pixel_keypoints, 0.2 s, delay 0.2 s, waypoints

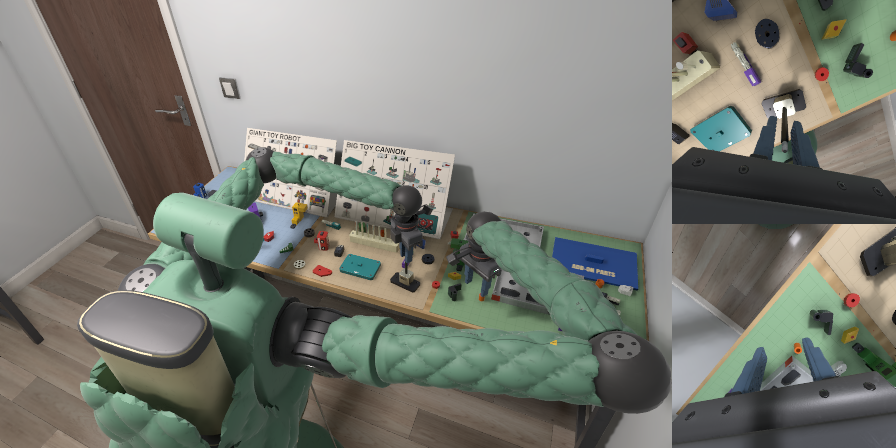R 397 174 1242, 10 78 62, -50 -50 71, 50. L 217 98 1355, 10 78 62, 37 55 -75, 21. Camera 1058, -10 -78 -62

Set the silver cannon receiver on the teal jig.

R643544500647601500630579500 L569501500571550505567543495
